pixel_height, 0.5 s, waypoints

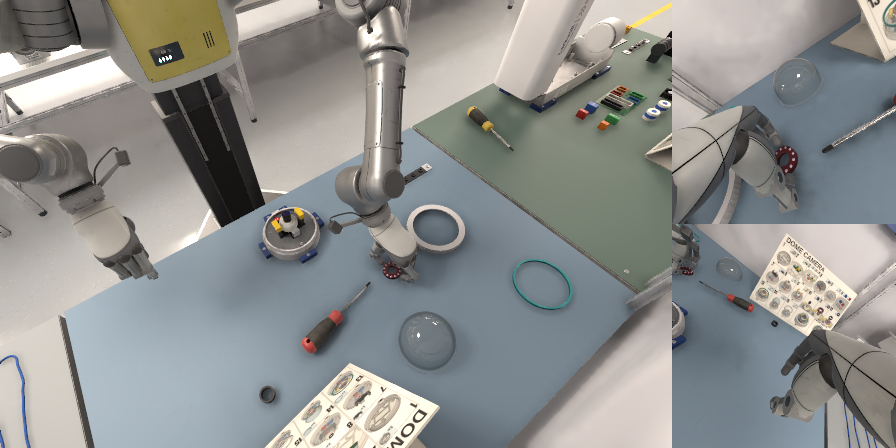R -388 561 322, 0 100 0, 59 0 -81, 22, tips 14 24 134, 16 77 135, 7 47 80, -11 43 71. L 99 701 371, 1 100 -1, -78 2 63, 29, tips 15 -19 122, 16 -83 123, 7 -47 81, -11 -43 71. Base. Camera 705, -3 81 59, 100 4 0

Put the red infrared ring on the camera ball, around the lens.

R147263144500500500501t500500500i500500500m500500500r500500500 L391270003500500500493t501494500i501507499m500500498r500500499
